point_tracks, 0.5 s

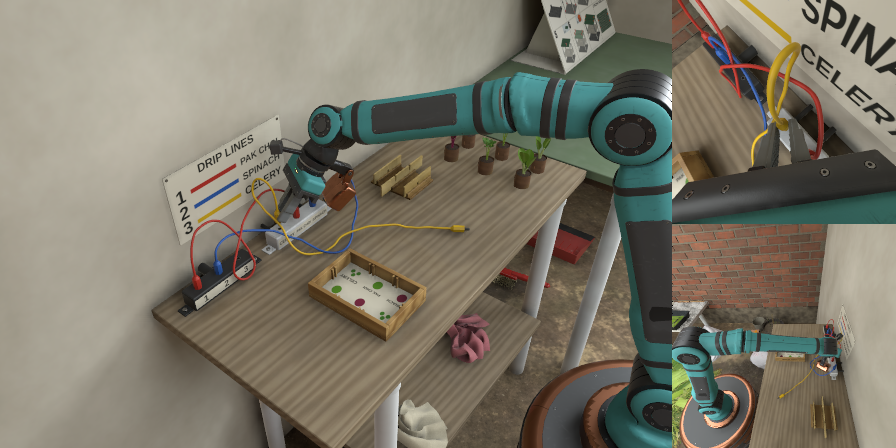R -117 -22 1294, -51 77 38, -33 -58 74, 14. Camera 863, -4 -78 -63
0: (308.2, 167.9, 1.249)
1: (283.2, 217.3, 1.282)
2: (279.0, 208.2, 1.307)

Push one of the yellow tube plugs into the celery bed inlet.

0: (308.7, 176.3, 1.261)
1: (283.1, 223.1, 1.299)
2: (280.7, 217.8, 1.314)
